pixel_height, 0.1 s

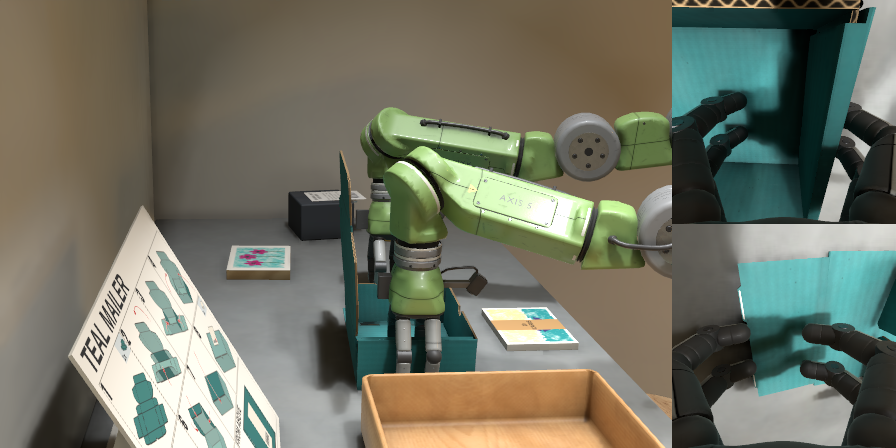R 93 502 1456, 1 98 -18, 6 -18 -98, 42, tips 19 -35 132, 18 23 129, -18 22 129, -18 -34 132. L 107 503 1142, -1 100 3, 4 3 -100, 68, tips 18 43 145, 18 -42 145, -18 -44 145, -18 43 145. Base. Camera 517, 0 26 97, 100 -2 0

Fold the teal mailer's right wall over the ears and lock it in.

R386286026490500499485t499507498i500500500m500500500r500510497 L411379002497499499512t500500501i500488502m500492501r500500500
